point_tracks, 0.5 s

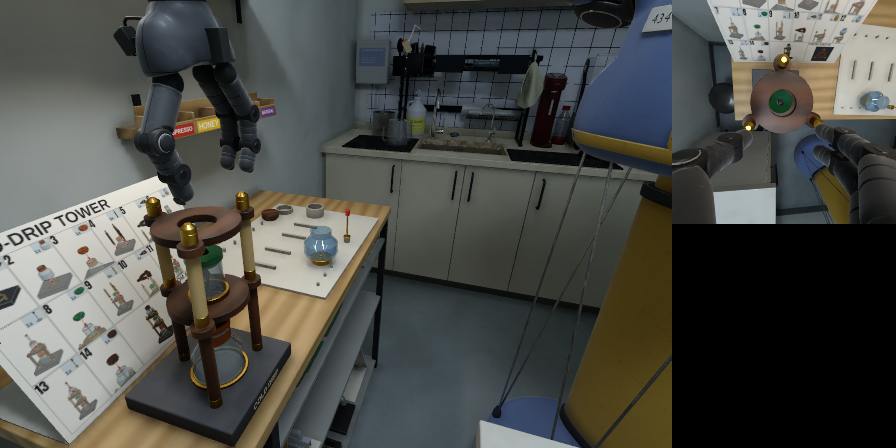R -153 -68 443, 2 87 50, 36 -47 80, 80, tips 0 -53 177, 15 50 178, -15 51 178. Base. Camera 492, 1 -91 -40
0: (189.0, 61.7, 0.383)
1: (181.9, 183.4, 0.403)
2: (234.6, 154.9, 0.484)
3: (0.000, -0.053, 0.177)
4: (0.015, 0.050, 0.178)
5: (-0.015, 0.051, 0.178)
base: (0.000, 0.000, 0.000)

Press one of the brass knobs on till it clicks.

0: (188.1, 78.2, 0.386)
1: (181.0, 198.3, 0.405)
2: (233.5, 168.0, 0.485)
3: (0.000, -0.052, 0.177)
5: (-0.015, 0.051, 0.179)
